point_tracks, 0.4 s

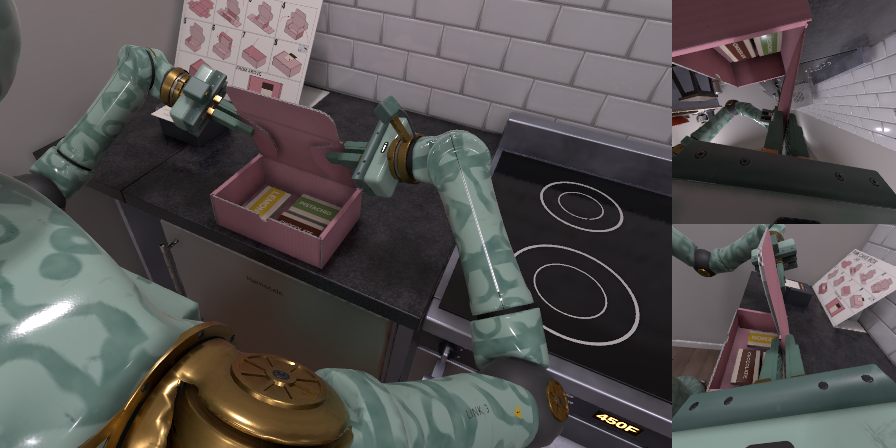R 1 -114 672, -75 -16 64, 41 -87 27, 6. L -152 -172 730, 89 46 2, 44 -86 27, 6. Base. Camera 548, 3 -73 -68
0: (398.6, 157.0, 0.596)
1: (332.1, 159.3, 0.669)
2: (338.8, 146.0, 0.676)
10: (187.3, 93.2, 0.727)
11: (252.2, 119.1, 0.733)
12: (244.9, 130.9, 0.727)
base: (0.000, 0.000, 0.000)

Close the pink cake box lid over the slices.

0: (386.7, 186.2, 0.596)
1: (326.6, 177.6, 0.676)
2: (331.8, 162.4, 0.675)
10: (178.4, 119.3, 0.730)
11: (245.7, 135.7, 0.735)
12: (241.1, 149.5, 0.736)
